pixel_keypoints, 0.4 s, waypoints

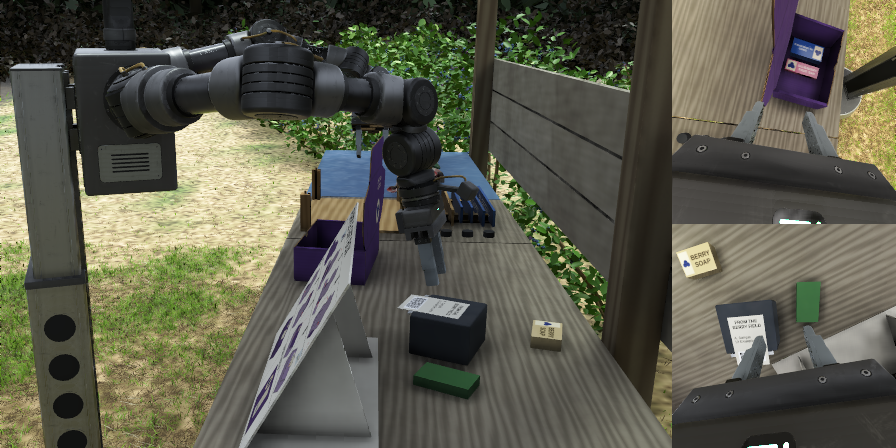R 167 81 1176, 21 96 18, -32 24 -92, 54. L 94 -188 1850, -5 95 -31, -99 -2 11, 55. Base. Camera 562, 1 -96 -27

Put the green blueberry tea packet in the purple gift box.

R588528468615619472591651454 L536332500520392500548393500 B500500500
